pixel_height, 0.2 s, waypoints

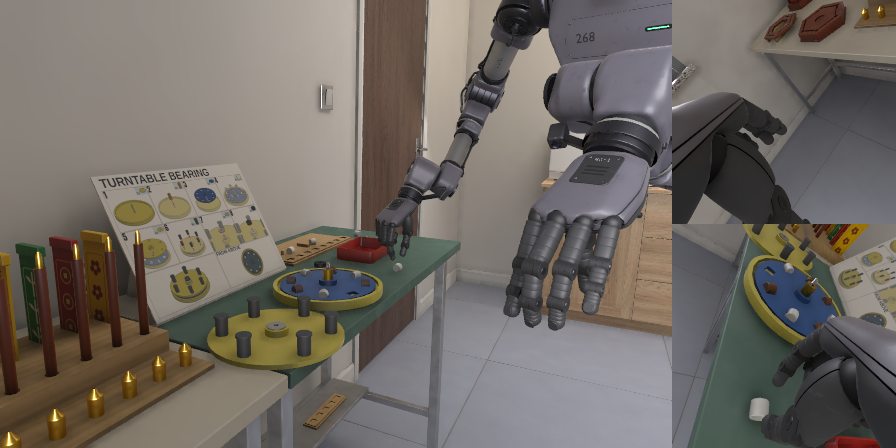R 155 312 1211, 0 100 0, -76 0 -65, 16, tips 15 25 125, 22 68 125, 5 43 74, -11 40 66, -27 38 59. L 213 156 450, 0 100 0, 79 0 61, 96, tips 15 12 123, 26 -105 124, 5 -106 125, -16 -106 122, -40 -102 103. Base. Camera 360, 0 19 98, 100 -1 0

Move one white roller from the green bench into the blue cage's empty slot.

R395257034500498500501t500500500i500499500m500500500r500500500l500500500 L557293204 B500500500
